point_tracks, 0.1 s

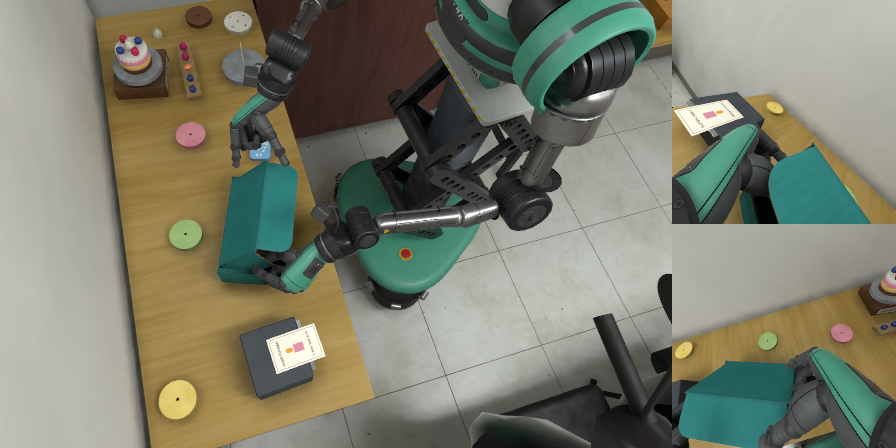R -152 -123 930, 15 90 40, -90 -4 43, 70, tips 15 -12 123, 15 102 125, 6 44 74, -10 40 66, -22 40 59. L -152 83 931, -85 -6 53, 27 -91 32, 0, tips 16 -39 124, 17 -51 125, 7 -45 62, -10 -43 56, -22 -41 51. Base. Camera 1792, 6 -41 -91
0: (243.0, 98.5, 0.881)
1: (276.9, 159.8, 0.910)
2: (238.5, 160.6, 0.949)
3: (0.015, -0.012, 0.123)
4: (0.015, 0.102, 0.125)
5: (0.006, 0.044, 0.074)
6: (-0.010, 0.040, 0.066)
7: (-0.022, 0.040, 0.059)
10: (307.5, 272.5, 0.868)
11: (259.3, 260.7, 0.935)
12: (256.0, 270.3, 0.928)
13: (0.016, -0.039, 0.124)
14: (0.017, -0.051, 0.125)
15: (0.007, -0.045, 0.062)
16: (-0.010, -0.043, 0.056)
17: (-0.022, -0.041, 0.051)
base: (0.000, 0.000, 0.000)

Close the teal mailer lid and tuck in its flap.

0: (219.5, 124.3, 0.869)
1: (268.1, 175.8, 0.902)
2: (230.5, 185.4, 0.941)
3: (0.015, -0.013, 0.123)
4: (0.015, 0.106, 0.123)
5: (0.006, 0.044, 0.073)
6: (-0.010, 0.041, 0.065)
7: (-0.022, 0.040, 0.060)
10: (306.9, 273.1, 0.870)
11: (259.3, 261.0, 0.938)
12: (256.0, 270.7, 0.932)
13: (0.018, -0.063, 0.113)
14: (0.021, -0.027, 0.113)
17: (-0.021, -0.041, 0.051)
